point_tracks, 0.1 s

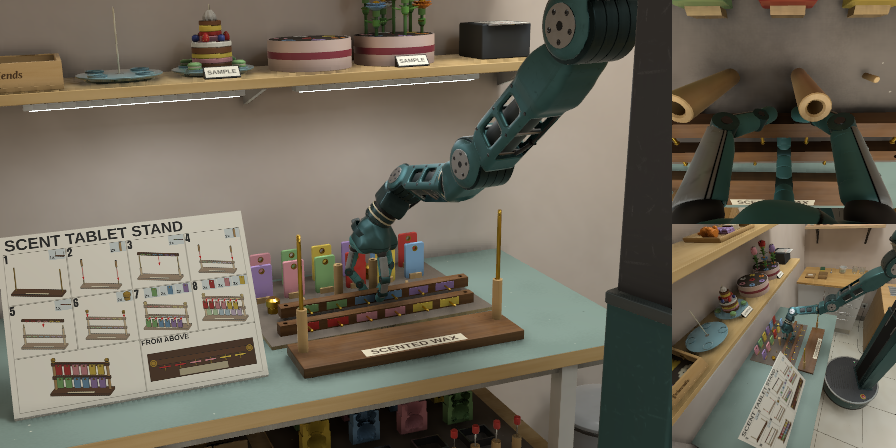R 81 139 1764, 3 96 29, 99 2 -16, 25, tips 0 -18 152, 16 9 151, -22 12 154. Base. Camera 667, -3 -96 -28
0: (372.6, 234.9, 1.729)
1: (362.9, 289.1, 1.767)
2: (384.2, 289.8, 1.760)
3: (0.000, -0.018, 0.152)
4: (0.016, 0.009, 0.151)
5: (-0.022, 0.012, 0.154)
base: (0.000, 0.000, 0.000)

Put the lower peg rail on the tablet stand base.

0: (372.7, 227.1, 1.724)
1: (366.5, 281.8, 1.761)
2: (380.9, 282.2, 1.756)
3: (0.000, -0.014, 0.150)
4: (0.011, 0.007, 0.149)
5: (-0.010, 0.006, 0.149)
